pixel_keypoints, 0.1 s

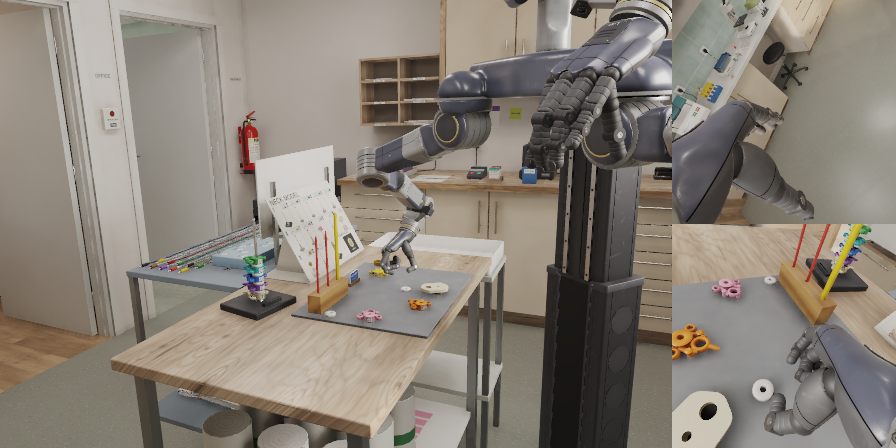R 192 152 1590, 16 97 -17, -95 10 -30, 25, tips 17 19 107, 17 74 108, 6 44 74, -10 40 66, -21 39 60. L 261 -76 576, 4 97 23, 92 -12 38, 96, tips 15 12 123, 21 -106 124, 4 -106 125, -13 -107 122, -28 -104 102. Base. Camera 565, -4 -97 -23

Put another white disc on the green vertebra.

R557517500573574501556577499t499499500i500500500m500500501r500500500l500500500 L748219500 B500500500
